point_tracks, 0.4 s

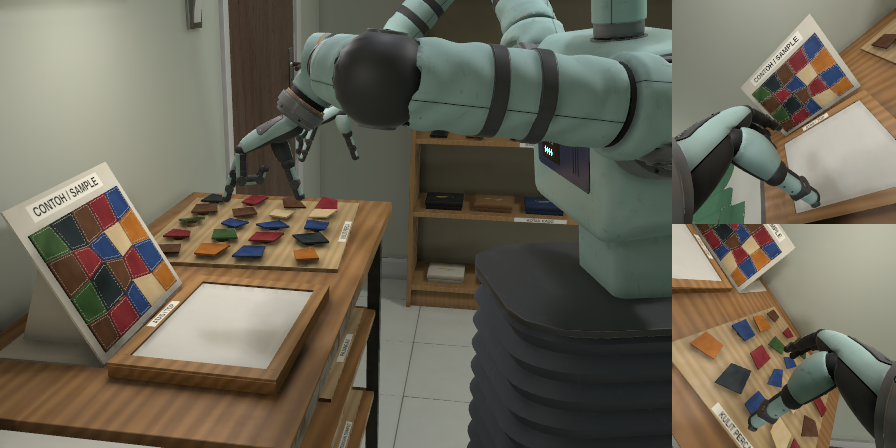R -14 -128 1423, 0 95 30, -100 2 -7, 81, tips 13 -10 103, 18 89 104, 3 90 105. L -100 -40 1040, 0 95 30, 100 -2 7, 61, tips 13 11 103, 13 -89 104, 5 -37 63. Base. Camera 486, 0 -95 -30
0: (327.1, 90.0, 1.386)
1: (354.2, 154.1, 1.426)
2: (300.6, 155.0, 1.419)
3: (0.013, -0.010, 0.103)
4: (0.018, 0.089, 0.104)
5: (0.003, 0.090, 0.105)
10: (258.7, 105.8, 1.003)
11: (291.1, 192.9, 1.043)
12: (231.8, 194.2, 1.037)
13: (0.013, 0.011, 0.103)
14: (0.013, -0.089, 0.104)
15: (0.005, -0.037, 0.063)
base: (0.000, 0.000, 0.000)

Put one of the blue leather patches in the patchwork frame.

0: (327.4, 90.4, 1.389)
1: (354.4, 154.4, 1.429)
2: (300.8, 155.3, 1.422)
10: (259.2, 105.7, 1.006)
11: (291.5, 192.7, 1.045)
12: (232.2, 194.0, 1.039)
13: (0.013, 0.010, 0.103)
14: (0.014, -0.089, 0.104)
base: (-0.007, -0.114, -0.089)
